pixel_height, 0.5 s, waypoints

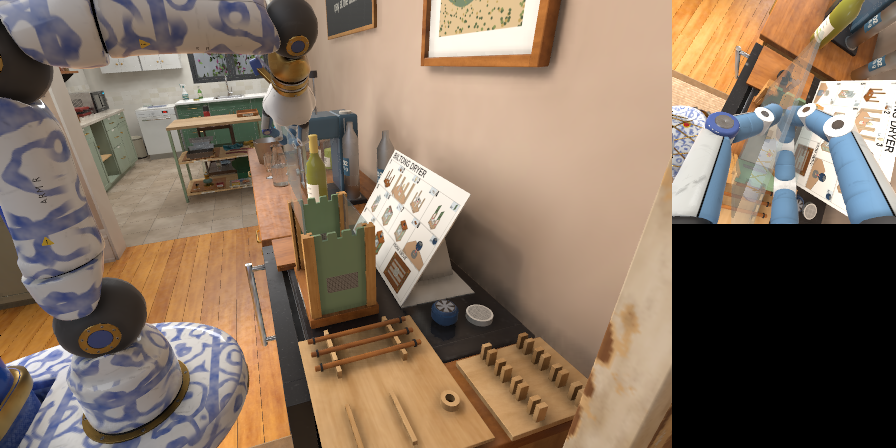R -104 141 698, -18 72 67, 97 1 25, 0, tips 0 -9 146, 5 4 145, -4 4 146. Base. Camera 539, -3 44 90, 100 6 0

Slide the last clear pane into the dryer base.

R292164343500500500539t500528479i468480468m532480466 B500500500
